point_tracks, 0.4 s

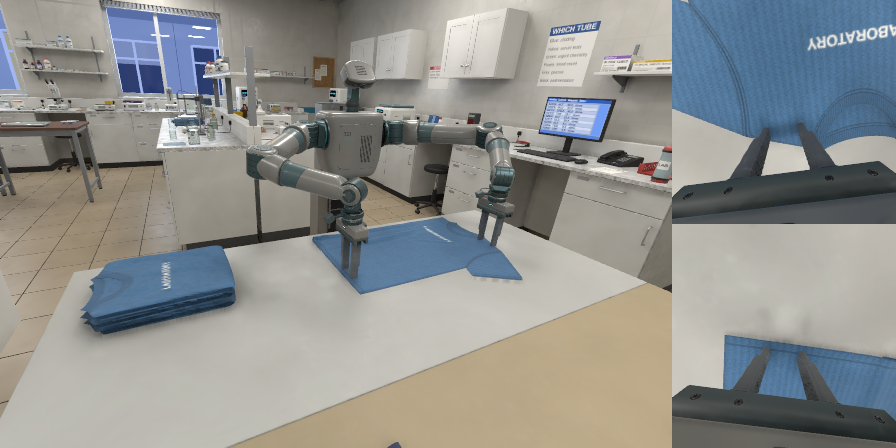R 43 147 1047, -3 92 38, -42 -36 83, 52. L 602 64 1299, -4 92 38, -42 -36 83, 52. Base. Camera 555, 4 -92 -38
0: (350.2, 234.7, 1.001)
1: (353.6, 274.1, 1.017)
2: (343.5, 263.5, 1.077)
10: (492.8, 210.7, 1.254)
11: (478.9, 235.4, 1.329)
12: (493.5, 242.6, 1.270)
base: (0.000, 0.000, 0.000)

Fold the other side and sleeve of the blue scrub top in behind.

0: (350.0, 236.5, 1.003)
1: (353.4, 275.8, 1.019)
2: (343.3, 265.1, 1.079)
10: (492.5, 212.1, 1.256)
11: (478.6, 236.7, 1.331)
12: (493.1, 244.0, 1.272)
